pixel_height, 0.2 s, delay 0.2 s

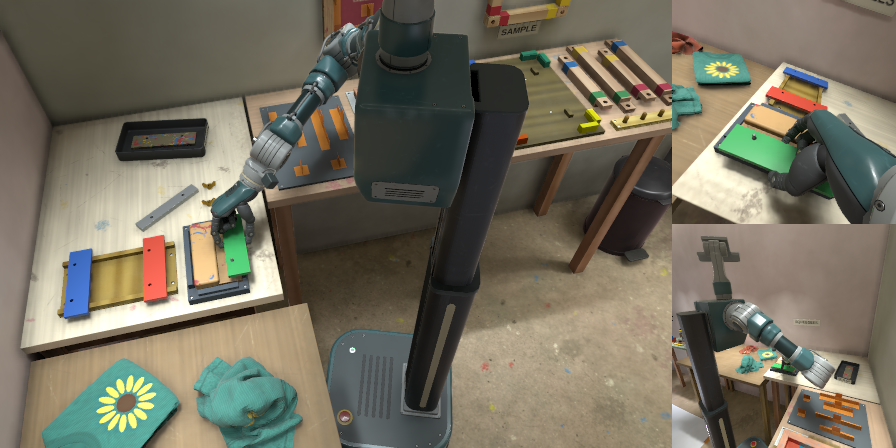R -242 952 741, 3 92 -39, -97 -7 -24, 28, tips 15 17 124, 15 75 125, 7 45 63, -10 42 56, -22 42 51. Base. Camera 1005, -1 77 64, 100 1 0

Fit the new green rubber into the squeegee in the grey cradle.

R234243041500500500484t501519496i502483497m500499501r500500500l501499500 B500500500
